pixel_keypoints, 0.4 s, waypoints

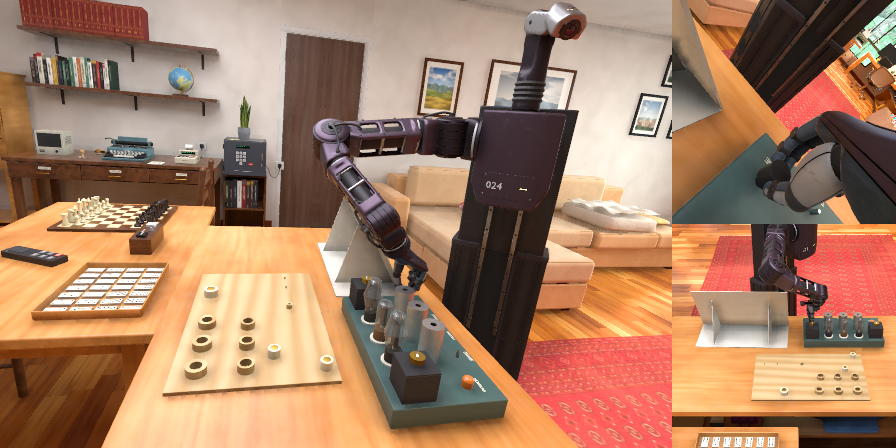R 167 155 873, -9 96 28, 92 -3 40, 17, tips 12 24 104, 20 53 105, 6 54 105, -8 34 48, -18 34 44. Base. Camera 1259, 8 -96 -28

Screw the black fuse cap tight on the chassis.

R575525500560595501578594498t500494500i500507500m500506500r500500501l500500501 B500500500
